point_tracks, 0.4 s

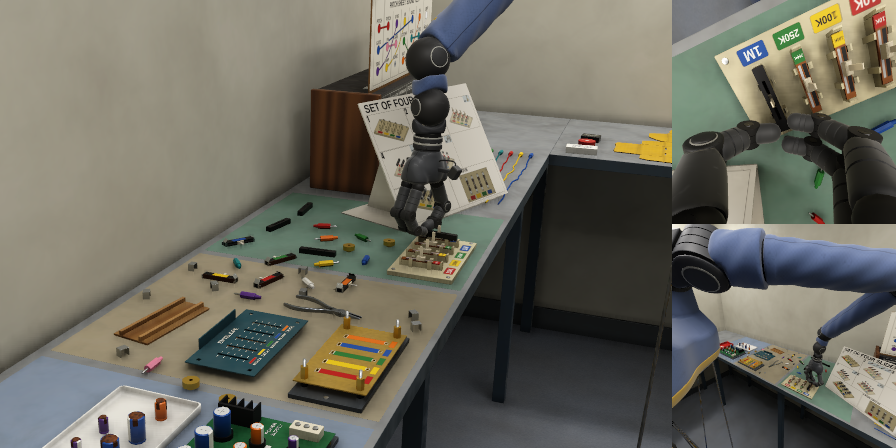R 178 18 1789, -5 96 26, -74 14 -66, 3, tips 0 -15 159, 15 13 160, -15 8 159. Base. Camera 1465, 2 -95 -32
0: (424.2, 175.5, 1.757)
1: (423.8, 230.8, 1.796)
2: (416.3, 232.4, 1.781)
3: (0.000, -0.015, 0.159)
4: (0.015, 0.013, 0.160)
5: (-0.015, 0.008, 0.159)
base: (0.000, 0.000, 0.000)

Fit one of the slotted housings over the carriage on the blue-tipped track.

0: (424.1, 176.4, 1.758)
1: (423.1, 231.7, 1.796)
2: (416.7, 233.1, 1.782)
3: (0.000, -0.013, 0.159)
4: (0.015, 0.010, 0.159)
5: (-0.015, 0.009, 0.159)
